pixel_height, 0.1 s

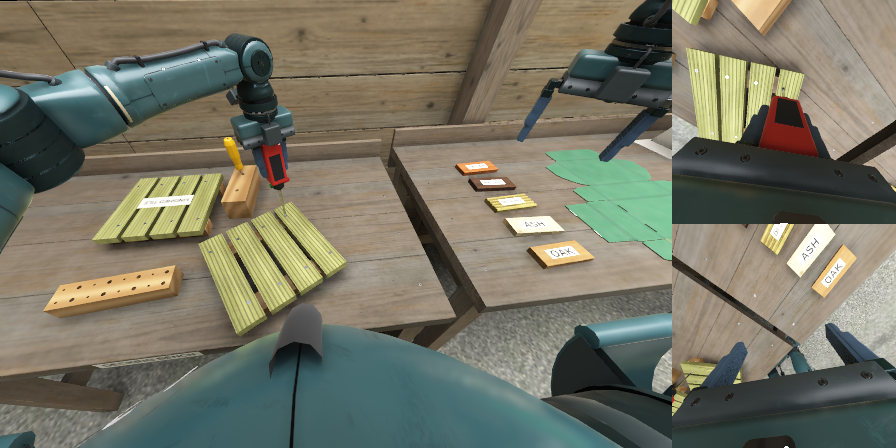R 392 187 364, -1 100 1, 84 1 -54, 110. L -145 293 453, -1 100 3, 81 -1 59, 42. Base. Camera 504, 0 73 68, 100 0 0

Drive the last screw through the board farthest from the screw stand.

R562141317500500500500 L274173193499501500490 B500500500
